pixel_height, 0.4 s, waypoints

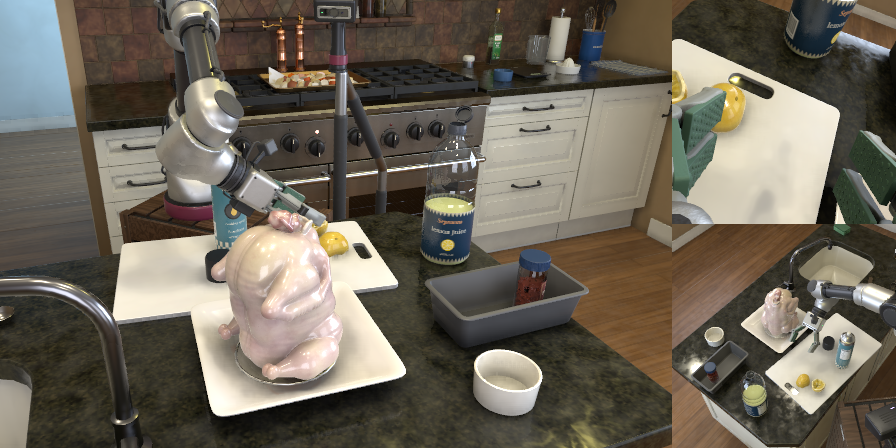R -54 444 981, 72 62 32, 41 -1 -91, 88. Camera 579, 1 43 91, 100 -1 0

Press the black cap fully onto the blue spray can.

R245223129500477502500
